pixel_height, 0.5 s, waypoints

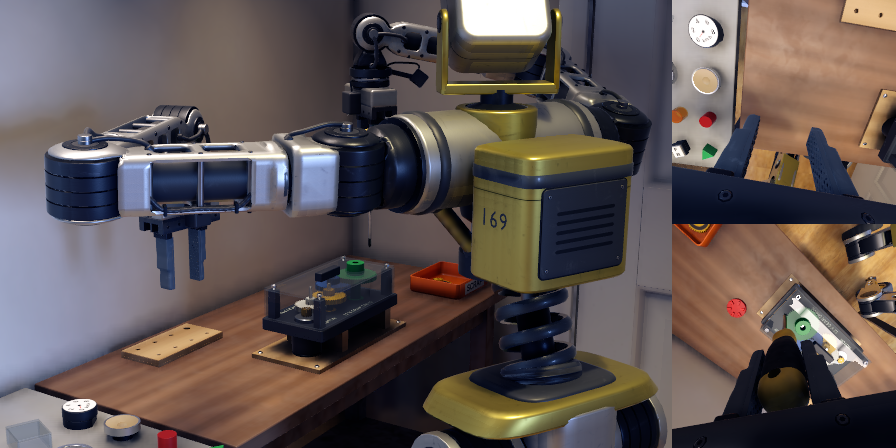R 57 302 1716, 0 100 1, 39 1 -92, 33. L -216 412 1391, 0 100 0, 60 0 80, 46. Base. Camera 600, 0 24 97, 100 0 0

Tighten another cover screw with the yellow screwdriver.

R386160295499415500490 L182275188 B500500500
